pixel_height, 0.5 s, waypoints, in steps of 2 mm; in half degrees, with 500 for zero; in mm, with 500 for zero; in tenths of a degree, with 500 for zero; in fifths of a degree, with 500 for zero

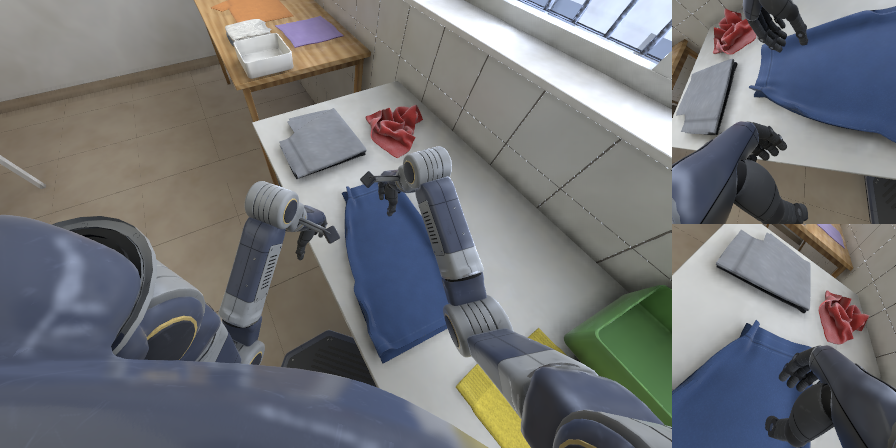R 141 563 404, 2 99 -15, -13 15 98, 47, tips 14 16 124, 21 78 125, 4 77 126, -12 78 122, -28 80 109. L -65 564 282, -12 97 -22, -45 -25 -85, 73, tips 15 -3 125, 21 -90 125, 4 -91 125, -13 -91 122, -28 -92 108. Base. Head 17 59. Camera 1430, 0 86 51, 100 0 0

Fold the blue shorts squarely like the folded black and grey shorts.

R366180414505463501500t500500500i500500500m500500500r500500500l500500500 L309242433t500500500i500500500m500499500r500500500l500498500 B500500500
